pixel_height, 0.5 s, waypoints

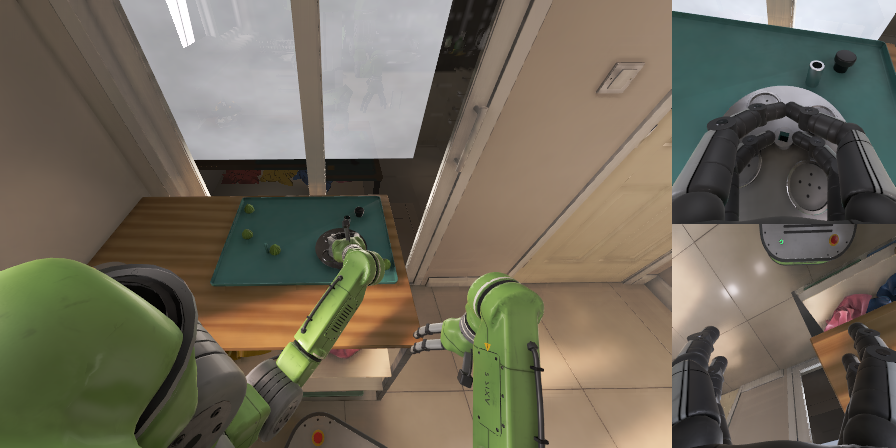R 252 604 174, 0 100 0, -91 0 42, 126, tips 18 -74 147, 18 74 147, -18 74 147, -18 -74 147. L 16 617 524, -19 56 81, 97 0 23, 0, tips 18 7 142, 18 -4 141, -18 -17 146, -18 17 146. Base. Head 25 46. Camera 664, 0 72 70, 100 0 0

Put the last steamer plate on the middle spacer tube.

R448356060500500500500 L320222117500467500500t500492496i500511495m500526488r500474488 B500500500 E499500
